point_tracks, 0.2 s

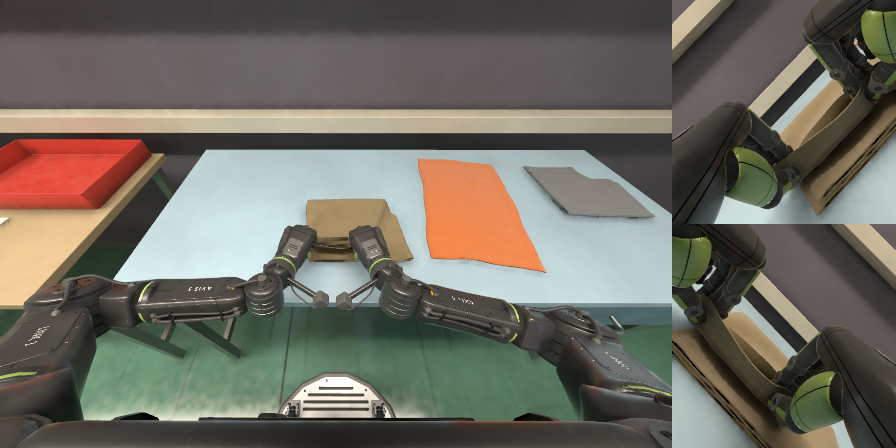R 51 52 614, -10 6 99, -32 -95 3, 0, tips 17 35 123, 21 47 125, 4 46 125, -12 47 122, -28 49 109. L -67 51 615, 9 7 99, -32 95 -4, 0, tips 17 -36 123, 22 -49 125, 4 -46 125, -13 -48 122, -28 -50 110. Base. Head 0 49. Camera 1377, 0 -66 -75
0: (363.6, 243.2, 0.494)
1: (354.8, 245.5, 0.613)
2: (352.5, 238.6, 0.614)
3: (0.017, 0.035, 0.123)
4: (0.021, 0.047, 0.125)
5: (0.004, 0.046, 0.125)
6: (-0.012, 0.047, 0.122)
7: (-0.028, 0.049, 0.109)
10: (300.0, 242.2, 0.495)
11: (309.6, 245.0, 0.614)
12: (311.9, 238.0, 0.615)
13: (0.017, -0.036, 0.123)
14: (0.022, -0.049, 0.125)
15: (0.004, -0.046, 0.125)
16: (-0.013, -0.048, 0.122)
17: (-0.028, -0.050, 0.110)
base: (0.000, 0.000, 0.000)
head: (0.001, 0.850)

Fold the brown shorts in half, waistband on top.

0: (364.1, 244.0, 0.491)
1: (354.8, 247.3, 0.610)
2: (352.5, 240.3, 0.611)
3: (0.016, 0.043, 0.120)
4: (0.021, 0.052, 0.123)
5: (0.004, 0.056, 0.125)
6: (-0.013, 0.060, 0.122)
7: (-0.029, 0.060, 0.110)
10: (299.4, 243.1, 0.492)
11: (309.1, 246.8, 0.610)
12: (311.5, 239.8, 0.611)
13: (0.017, -0.043, 0.119)
14: (0.020, -0.053, 0.124)
15: (0.004, -0.056, 0.124)
16: (-0.013, -0.059, 0.122)
17: (-0.028, -0.060, 0.109)
head: (0.003, 0.850)
